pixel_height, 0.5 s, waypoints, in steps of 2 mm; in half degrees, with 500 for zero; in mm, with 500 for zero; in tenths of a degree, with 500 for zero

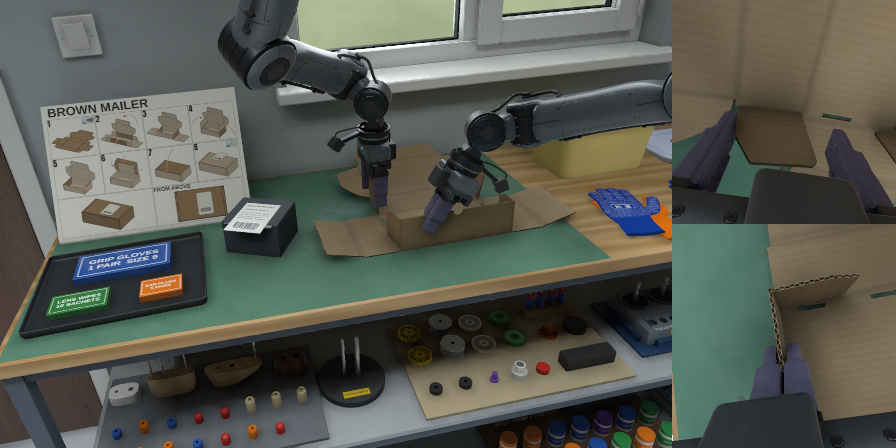R 153 525 912, -49 86 -11, -22 0 97, 7. L 55 523 1065, -1 100 2, 22 2 -98, 82. Base. Camera 1376, -3 49 87, 100 6 0

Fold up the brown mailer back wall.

R428227422500499500493 L378188440495501499498 B500500500
